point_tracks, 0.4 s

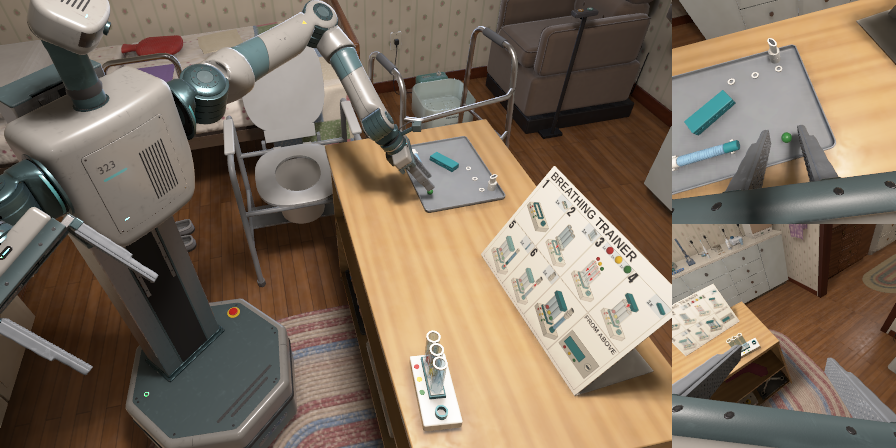R -292 126 655, 79 57 23, -47 80 -37, 128. L 276 -130 1482, 63 54 56, 4 70 -71, 42. Base. Camera 1780, -7 -71 -70
0: (31.6, 268.2, 0.628)
1: (149.4, 271.3, 0.683)
2: (78.3, 368.4, 0.628)
10: (404.9, 155.3, 1.415)
11: (428.6, 186.4, 1.460)
12: (424.9, 173.3, 1.504)
base: (0.000, 0.000, 0.000)

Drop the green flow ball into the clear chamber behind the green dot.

0: (31.7, 268.1, 0.628)
1: (149.5, 271.3, 0.683)
2: (78.4, 368.4, 0.628)
10: (405.3, 156.0, 1.415)
11: (428.9, 187.1, 1.461)
12: (425.3, 174.0, 1.505)
base: (0.000, 0.000, -0.001)
